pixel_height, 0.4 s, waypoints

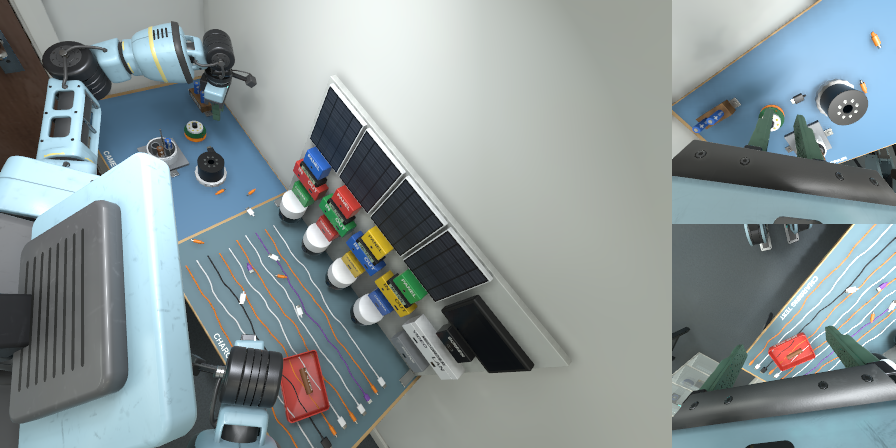R 45 690 14, 0 100 0, -2 0 100, 110. L -110 786 742, 0 100 0, -9 0 -100, 30. Base. Camera 940, 28 84 45, 95 -32 0

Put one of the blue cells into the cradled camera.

R240379249 L203079136501545500500 B500500500
